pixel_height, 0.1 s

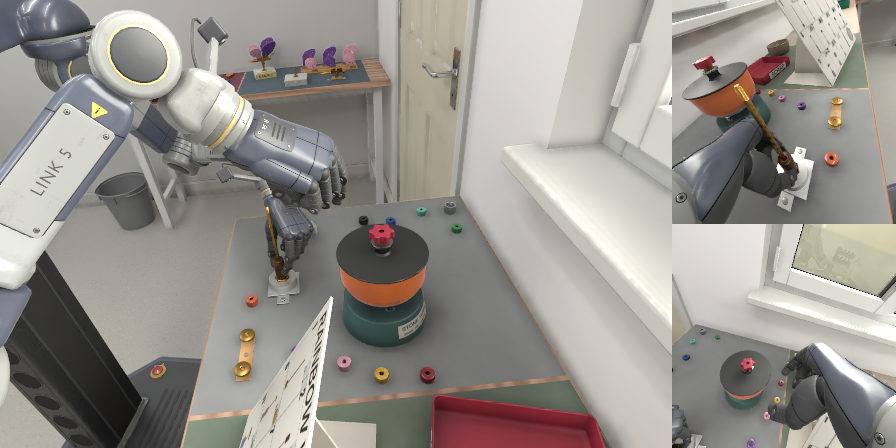R -52 261 424, 4 94 34, 99 0 -13, 29, tips 15 17 124, 15 77 126, 6 43 74, -10 40 66, -22 39 60. L -156 529 607, -23 94 -24, -68 2 73, 10, tips 16 -29 125, 15 -63 126, 7 -45 63, -10 -43 56, -22 -42 51. Base. Camera 585, -5 58 81, 100 8 0

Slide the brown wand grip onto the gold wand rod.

R311195324500500500499t500500500i500500499m500500500r500500499l500500500 L280264056500500500505t501505500i500493500m500500501r500500501l500500500 B500500500
